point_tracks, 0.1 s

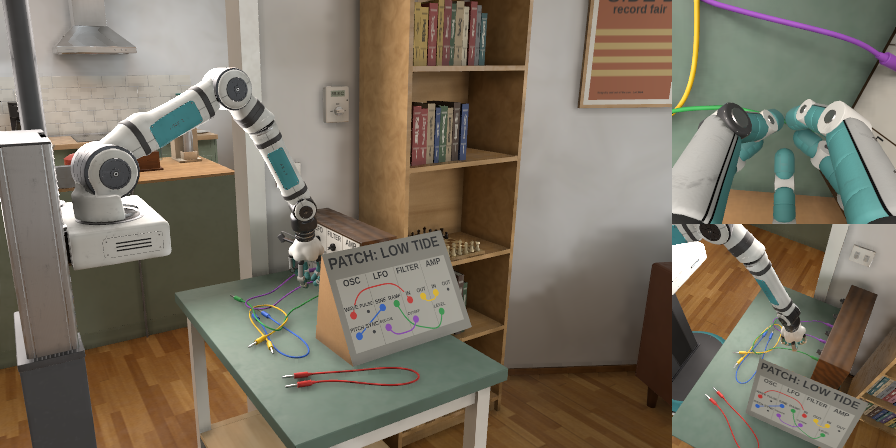R -84 170 1743, 5 88 48, 100 -4 -4, 22, tips 0 -14 147, 15 -5 147, 10 13 147, -15 22 147, -25 -8 147. Base. Camera 735, -1 -96 -27
0: (305.1, 244.8, 1.686)
1: (301.3, 278.2, 1.744)
2: (314.7, 277.8, 1.742)
3: (0.000, -0.014, 0.147)
4: (0.015, -0.005, 0.147)
5: (0.010, 0.013, 0.147)
6: (-0.015, 0.022, 0.147)
7: (-0.025, -0.008, 0.147)
base: (0.000, 0.000, 0.000)

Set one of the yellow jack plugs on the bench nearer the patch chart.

0: (305.7, 245.2, 1.680)
1: (298.9, 279.4, 1.732)
2: (312.3, 278.8, 1.737)
5: (0.010, 0.013, 0.146)
7: (-0.025, -0.009, 0.147)
